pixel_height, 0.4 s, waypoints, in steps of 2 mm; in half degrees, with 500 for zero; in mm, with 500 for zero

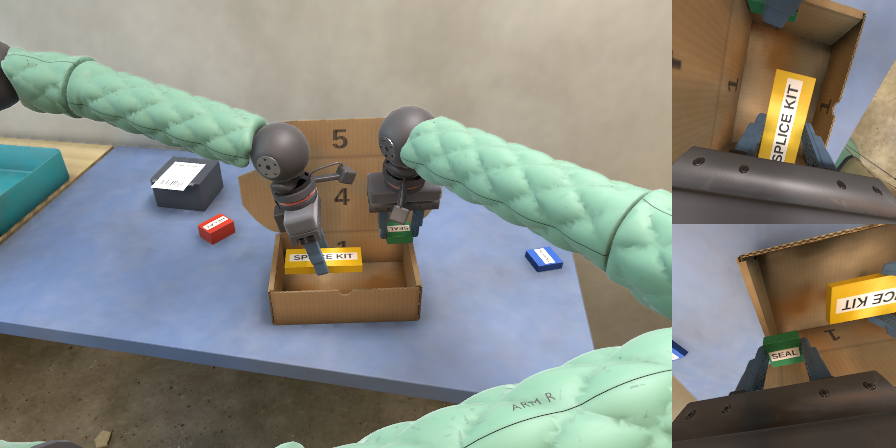R 91 547 757, -1 97 26, -100 0 -5, 44. L -44 574 721, 25 97 1, 2 0 -100, 49. Camera 1466, -2 57 82, 100 3 0

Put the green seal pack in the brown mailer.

R379257422500502501497 L325287410500500500515
